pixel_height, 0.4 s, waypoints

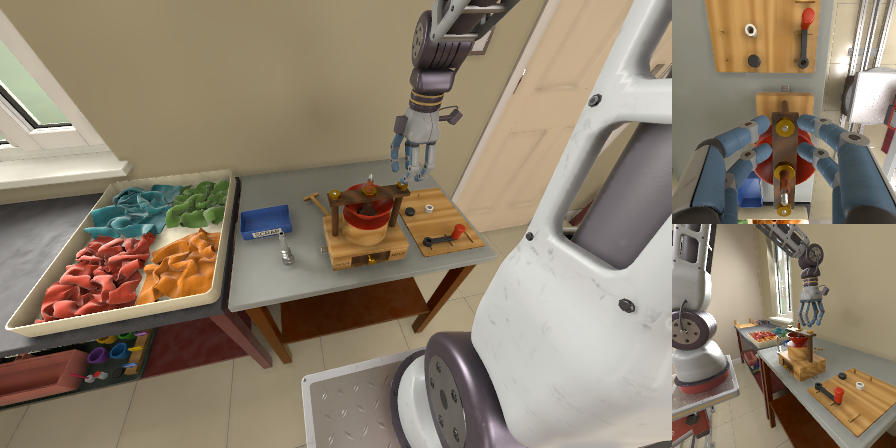R 173 321 474, 1 100 0, 24 0 -97, 30, tips 18 -23 146, 18 23 147, -18 23 146, -18 -23 146. Camera 583, 0 73 68, 100 0 0

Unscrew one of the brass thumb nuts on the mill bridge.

R405171260500507501499i500500500m500500500r500500500
